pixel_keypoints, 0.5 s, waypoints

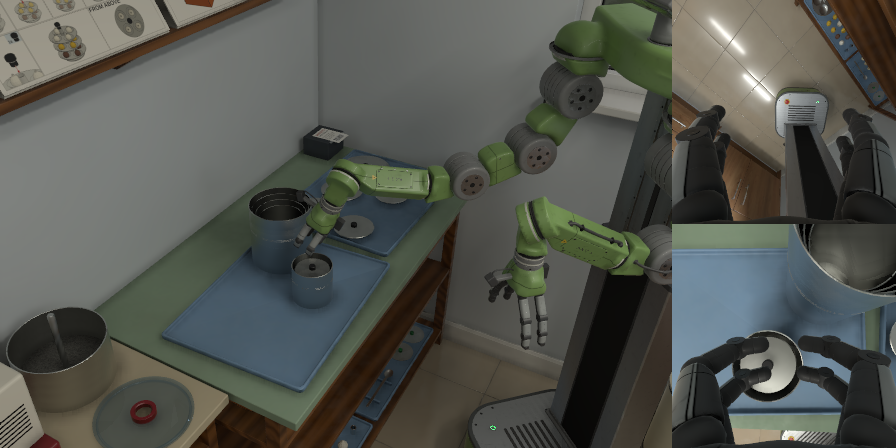R -72 52 1736, -38 64 66, 43 -51 74, 28, tips 19 -22 130, 18 22 131, -18 22 131, -18 -22 131. L 385 201 1402, -1 83 56, -27 -54 80, 126, tips 18 74 147, 18 -74 147, -18 -74 147, -18 74 147. Base. Camera 1177, 1 -83 -56

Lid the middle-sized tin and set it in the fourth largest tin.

R511422574493466580502458573t500501501i500500500m500500500r500501500 L687573500662606500695672500 B500500500
